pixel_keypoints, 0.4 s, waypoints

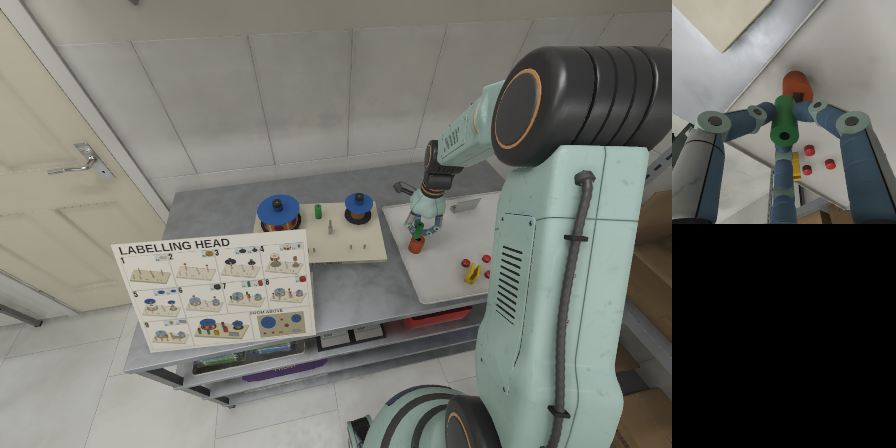R 245 13 777, 1 65 76, 91 -32 26, 19, tips 0 -16 146, 15 9 146, -16 9 146. Base. Head -12 50. Camera 1564, 0 -65 -76

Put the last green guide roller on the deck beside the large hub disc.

R538462487530507492537503486t500506498i491494495m509495496 B500500500
